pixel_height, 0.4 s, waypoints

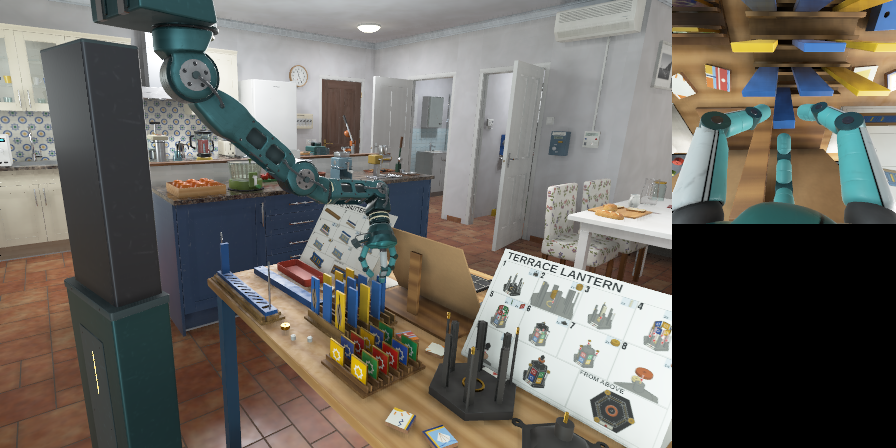R 139 442 1124, 4 100 6, -11 -5 99, 38, tips 0 -27 152, 24 14 152, -24 14 152. Base. Camera 589, 0 25 97, 100 -2 0

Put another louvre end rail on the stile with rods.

R379276137500500500499t500500500i499500500m500500500 B500500500
